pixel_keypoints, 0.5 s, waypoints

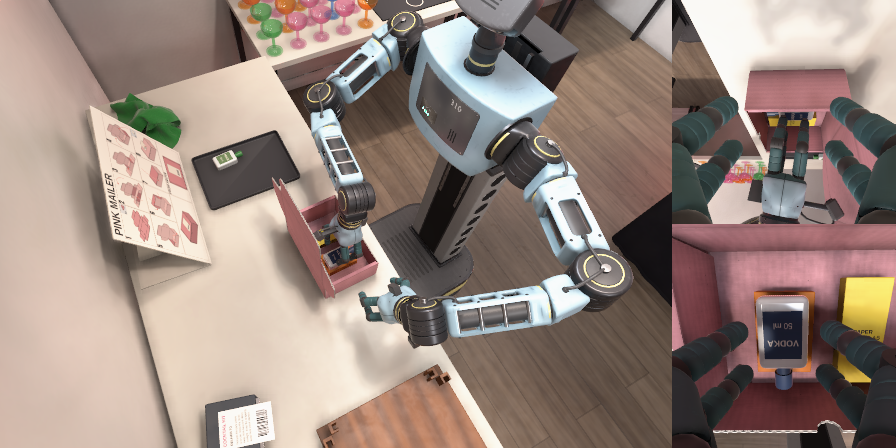R 10 66 1098, -16 56 82, -47 -77 43, 49, tips 18 -32 130, 19 33 131, -19 33 131, -19 -32 131. L 105 165 962, -27 -5 96, -90 37 -23, 63, tips 19 40 131, 19 -40 131, -19 -40 131, -19 41 132. Base. Camera 1886, 2 -49 -87

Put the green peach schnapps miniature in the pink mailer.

R494427509494488507482454510t500496500i500504500m500504500r500495500 L566624500527617499561593501t500501500i500500500m500500500r500500500 B500500500
